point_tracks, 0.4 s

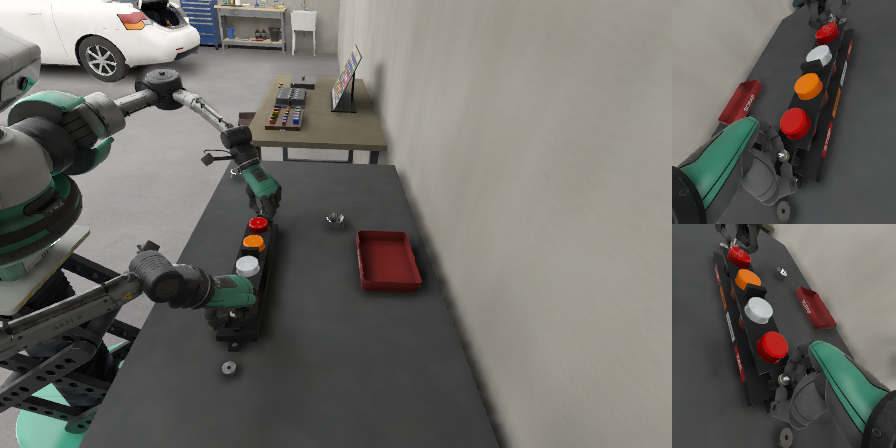R -196 183 656, -4 81 59, 71 -38 58, 11, tips 18 29 106, 17 65 108, 6 43 75, -10 40 66, -22 39 60. L -205 -21 939, -5 81 59, -74 -42 52, 10, tips 17 -29 107, 18 -65 107, 6 -44 74, -10 -40 66, -21 -39 59. Base. Camera 596, 5 -81 -58
0: (225.3, 272.7, 0.585)
1: (227.3, 321.7, 0.647)
2: (241.3, 313.1, 0.665)
3: (0.018, 0.029, 0.106)
4: (0.017, 0.065, 0.108)
5: (0.006, 0.043, 0.075)
6: (-0.010, 0.040, 0.066)
7: (-0.022, 0.039, 0.060)
10: (258.0, 177.0, 0.869)
11: (258.0, 213.1, 0.947)
12: (264.9, 217.6, 0.931)
13: (0.017, -0.029, 0.107)
14: (0.018, -0.065, 0.107)
15: (0.006, -0.044, 0.074)
16: (-0.010, -0.040, 0.066)
17: (-0.021, -0.039, 0.059)
base: (0.000, 0.000, 0.000)

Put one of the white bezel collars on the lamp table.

0: (225.7, 273.7, 0.587)
1: (228.3, 322.2, 0.649)
2: (241.1, 314.3, 0.665)
3: (0.018, 0.032, 0.106)
4: (0.018, 0.063, 0.107)
5: (0.006, 0.044, 0.074)
6: (-0.010, 0.040, 0.067)
7: (-0.021, 0.039, 0.060)
10: (258.1, 178.1, 0.870)
11: (258.3, 214.1, 0.948)
12: (264.7, 218.4, 0.933)
13: (0.017, -0.031, 0.106)
14: (0.018, -0.063, 0.108)
